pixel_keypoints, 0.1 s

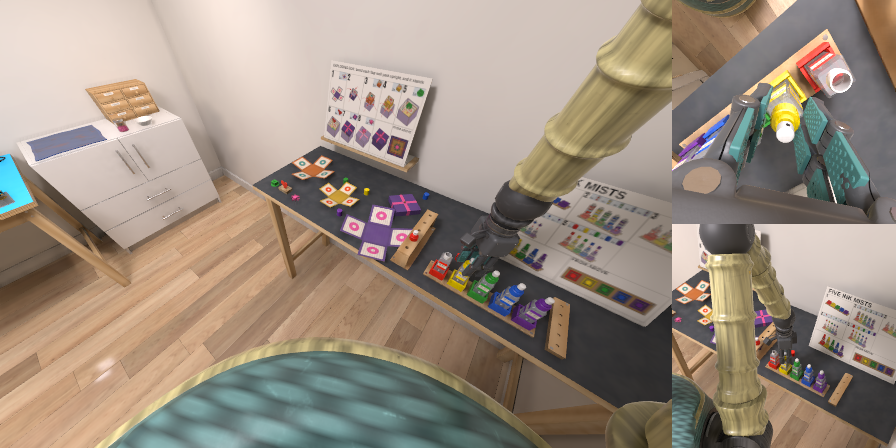R 366 108 606, 0 68 73, 3 -73 68, 34. Camera 624, 0 -69 -73

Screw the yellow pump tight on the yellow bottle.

R656515499640570500626546498
